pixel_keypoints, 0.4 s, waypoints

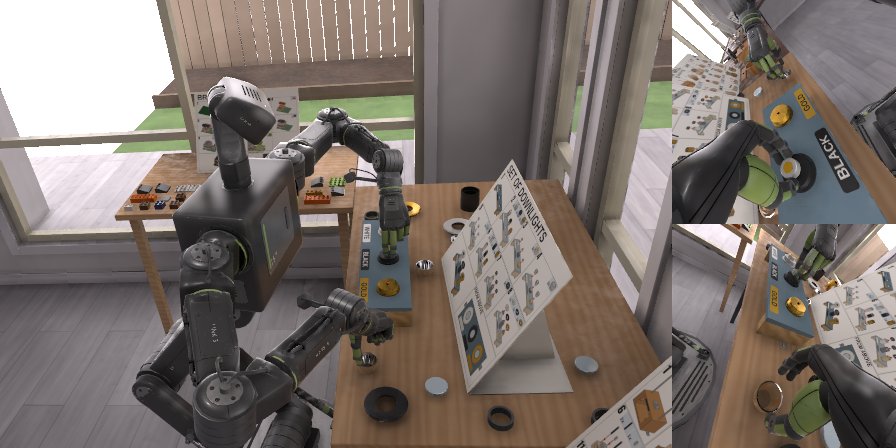R 66 270 1219, 7 85 52, 48 -48 73, 54, tips 15 12 125, 24 81 125, 6 82 126, -10 40 66, -21 39 59. L 138 59 1480, 9 85 53, -2 -53 85, 26, tips 15 -27 124, 24 -69 125, 6 -66 124, -10 -43 56, -22 -42 51. Base. Camera 1752, -8 -85 -52

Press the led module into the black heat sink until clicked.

R527620500521703498537668502t500500500i500501500m500500500r500500500l500500499 L549473500550524503552541498t500503500i500498500m500497500r500502506l500502505 B500500500
